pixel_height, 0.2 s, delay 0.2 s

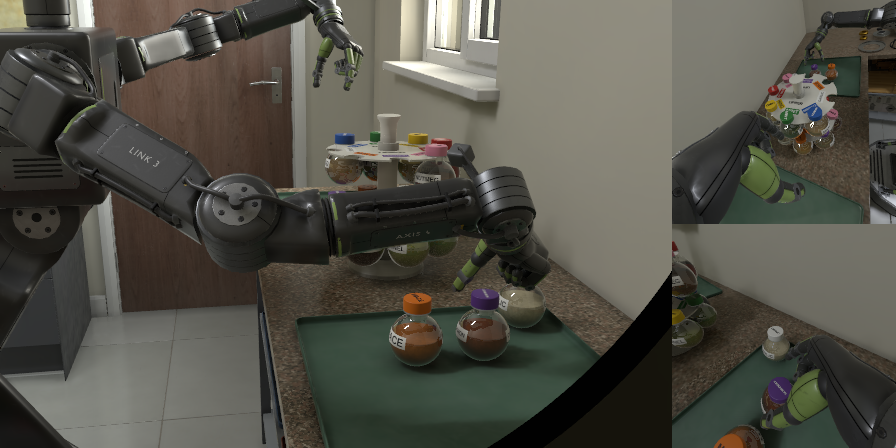R 216 360 929, -29 82 49, 87 1 49, 60, tips 15 -4 125, 15 97 126, 6 44 74, -10 40 66, -21 39 59. L -8 149 1539, -22 94 -26, -76 0 65, 48, tips 15 -4 124, 15 -89 126, 7 -43 74, -10 -40 66, -22 -39 59. Base. Camera 489, 0 29 96, 100 0 0

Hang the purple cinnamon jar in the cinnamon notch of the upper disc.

R487281122500500500489t500511500i500489500m500500500l500500500 L331082340500500500499t500501500i500499500m500500499r500500500l501500499 B500500500
